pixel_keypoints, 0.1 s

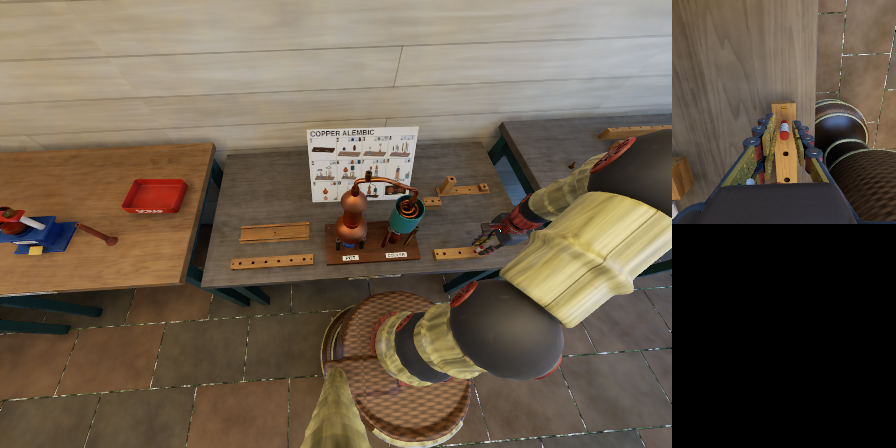R 537 86 865, 0 47 88, 7 88 -47, 25. Base. Camera 873, 0 -47 -88

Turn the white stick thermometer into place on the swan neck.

R663513506641526505645543505
